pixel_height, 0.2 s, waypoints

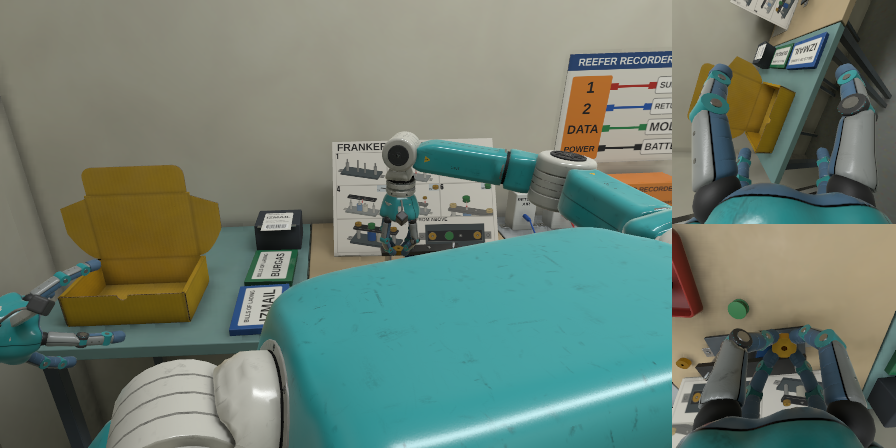R 123 433 864, 0 100 0, -63 -1 77, 20, tips 0 -17 123, 17 0 122, 0 17 123, -17 0 122. L -366 349 517, 38 37 85, 87 19 -46, 126, tips 0 73 123, 73 0 123, 0 -73 123, -73 0 123. Base. Camera 532, -1 40 92, 100 3 0

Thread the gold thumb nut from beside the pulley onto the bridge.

R392236108500501500485t500509496i487500493m500487494r513500494 L079313183500500500500 B500500500
